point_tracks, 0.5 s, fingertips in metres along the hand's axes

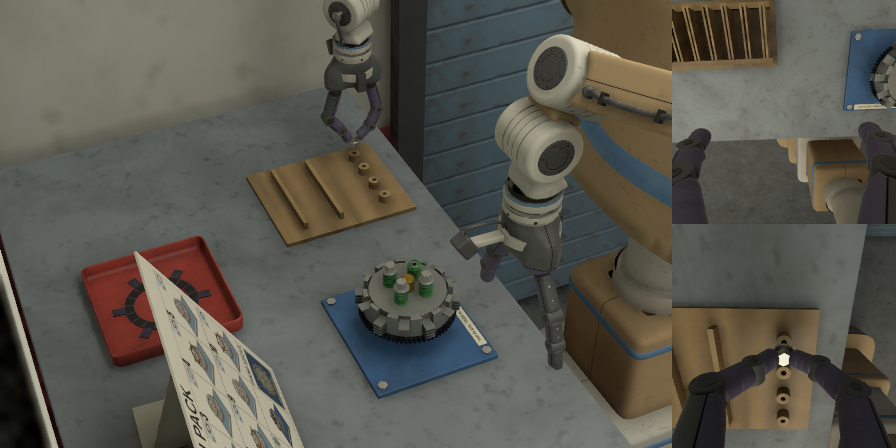R 29 -150 1839, 3 77 64, 93 -25 26, 6, tips 0 -12 145, 0 11 146. L 205 98 1244, 3 77 64, -39 -58 72, 126, tips 0 75 146, 0 -74 147. Base. Camera 1128, -3 -77 -64
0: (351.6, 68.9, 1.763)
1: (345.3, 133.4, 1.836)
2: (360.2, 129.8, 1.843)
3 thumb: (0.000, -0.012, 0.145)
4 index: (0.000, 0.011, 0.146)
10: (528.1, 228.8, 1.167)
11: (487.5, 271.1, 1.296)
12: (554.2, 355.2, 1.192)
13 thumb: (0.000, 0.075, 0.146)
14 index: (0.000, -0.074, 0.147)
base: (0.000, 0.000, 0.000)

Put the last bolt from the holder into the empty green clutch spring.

0: (351.5, 59.1, 1.749)
1: (347.3, 124.1, 1.822)
2: (358.6, 121.2, 1.828)
3 thumb: (0.000, 0.001, 0.139)
4 index: (0.000, -0.012, 0.135)
10: (527.9, 228.8, 1.167)
11: (487.3, 271.1, 1.296)
12: (554.0, 355.1, 1.192)
